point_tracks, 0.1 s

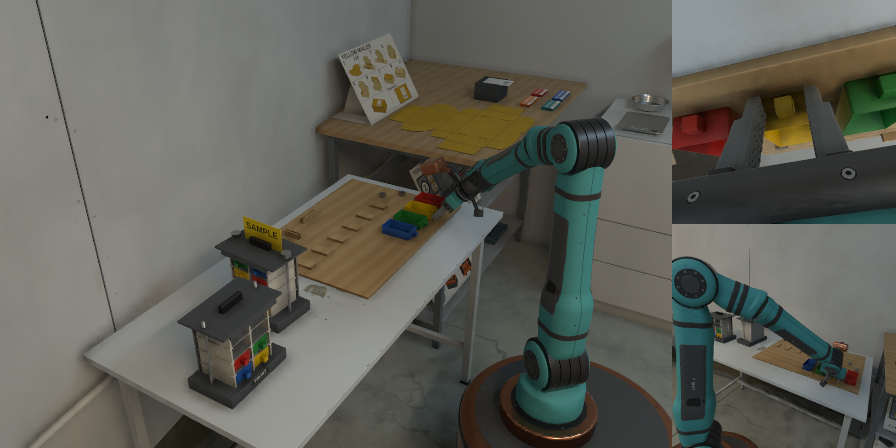R 343 -35 2150, -52 51 69, -55 42 -73, 33. Base. Camera 1045, -2 -88 -48
0: (460.7, 193.0, 2.068)
1: (440.7, 209.3, 2.169)
2: (433.9, 215.7, 2.131)
base: (0.000, 0.000, 0.000)

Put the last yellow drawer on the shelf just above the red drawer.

0: (460.7, 193.0, 2.068)
1: (438.6, 211.2, 2.157)
2: (436.0, 213.6, 2.143)
